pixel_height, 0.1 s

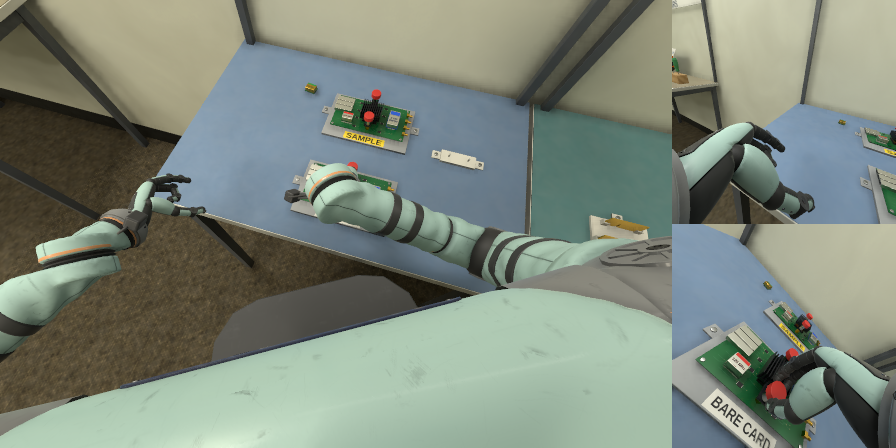R 24 545 297, 0 100 -1, 33 1 94, 19, tips 12 24 104, 21 56 106, 5 56 106. L -267 478 260, 65 65 40, 53 0 -85, 42, tips 13 -2 104, 13 -77 105, 5 -36 62. Base. Head -14 63. Camera 608, 2 92 39, 100 -2 0

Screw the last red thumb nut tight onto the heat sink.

R342194063500476500502t500499500i500501500m500502500 L191194130500500500499t500501500i500500500m500500500 B500500500
